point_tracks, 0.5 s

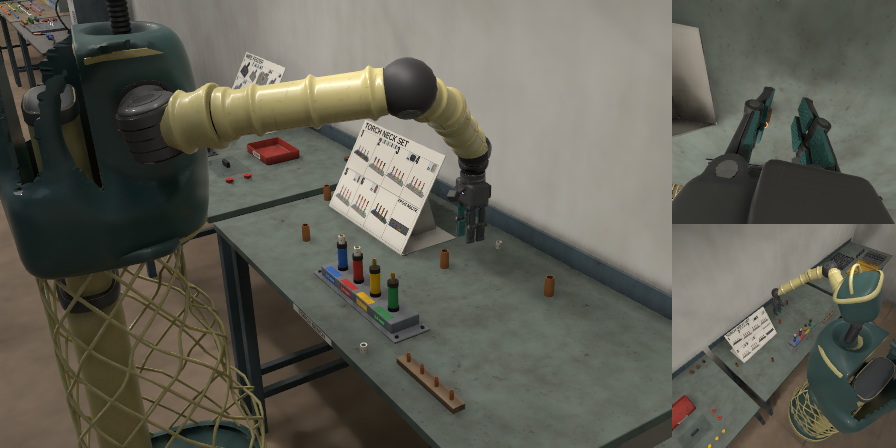R 355 21 1913, 4 90 43, 38 38 -84, 35. Base. Camera 957, -5 -90 -43
0: (471.1, 189.0, 1.862)
1: (463.7, 226.9, 1.937)
2: (475.0, 235.0, 1.890)
base: (0.000, 0.000, 0.000)

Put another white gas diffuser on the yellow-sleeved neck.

0: (482.0, 191.2, 1.892)
1: (474.7, 228.4, 1.967)
2: (486.0, 236.4, 1.920)
